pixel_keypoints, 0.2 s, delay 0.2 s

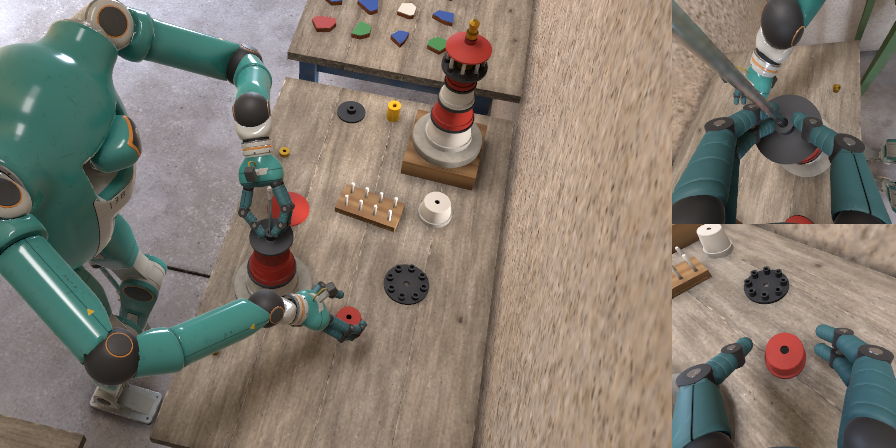R 24 181 1629, 66 10 74, 45 74 -50, 69, tips 0 -44 145, 12 43 147, -12 42 147. L -131 11 1548, 14 98 12, -96 10 25, 15, tips 0 17 146, 12 -14 145, -12 -16 147. Base. Camera 1504, 4 -58 -82

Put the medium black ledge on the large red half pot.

R471626500500601501521656499t500500500m500501500 L425440526429528525438526527t500493497i500503499m500508497 B500500500
